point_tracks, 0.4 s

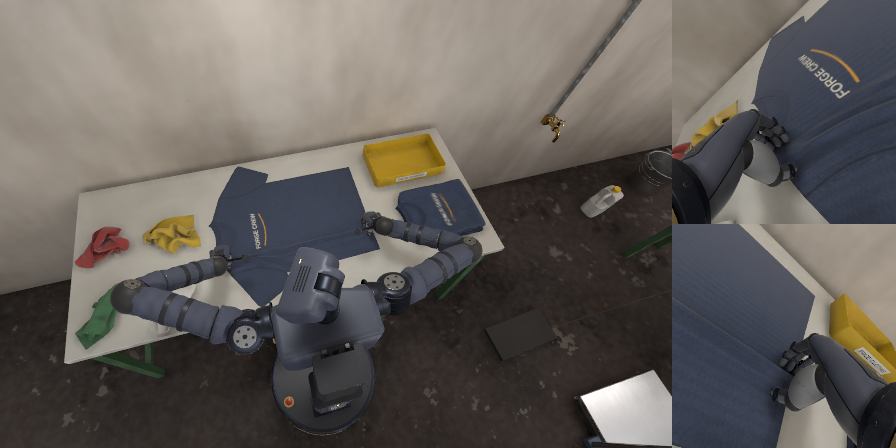R 137 22 1559, -5 50 87, -28 -84 47, 33, tips 15 23 124, 21 71 125, 4 71 125, -12 70 122, -28 71 109. L -445 154 1451, -5 50 87, 28 84 -47, 34, tips 15 -22 125, 21 -72 125, 4 -71 125, -12 -70 122, -28 -71 110. Base. Camera 2170, 5 -50 -87
0: (369.1, 214.0, 1.455)
1: (367.5, 233.0, 1.546)
2: (363.6, 222.9, 1.571)
3: (0.015, 0.023, 0.124)
4: (0.021, 0.071, 0.125)
5: (0.004, 0.071, 0.125)
6: (-0.012, 0.070, 0.122)
7: (-0.028, 0.071, 0.109)
10: (221.4, 247.5, 1.347)
11: (229.0, 266.0, 1.439)
12: (227.2, 254.3, 1.464)
13: (0.015, -0.022, 0.125)
14: (0.021, -0.072, 0.125)
15: (0.004, -0.071, 0.125)
16: (-0.012, -0.070, 0.122)
17: (-0.028, -0.071, 0.110)
base: (0.000, 0.000, 0.000)

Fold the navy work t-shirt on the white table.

0: (369.0, 214.3, 1.459)
1: (366.2, 230.2, 1.558)
2: (364.8, 226.4, 1.567)
3: (0.018, 0.056, 0.113)
4: (0.021, 0.053, 0.120)
5: (0.004, 0.061, 0.122)
6: (-0.012, 0.064, 0.122)
7: (-0.028, 0.066, 0.109)
10: (221.5, 247.9, 1.351)
11: (228.6, 262.7, 1.450)
12: (227.9, 258.4, 1.459)
13: (0.018, -0.055, 0.115)
14: (0.021, -0.054, 0.121)
15: (0.004, -0.061, 0.123)
16: (-0.012, -0.063, 0.122)
17: (-0.028, -0.065, 0.110)
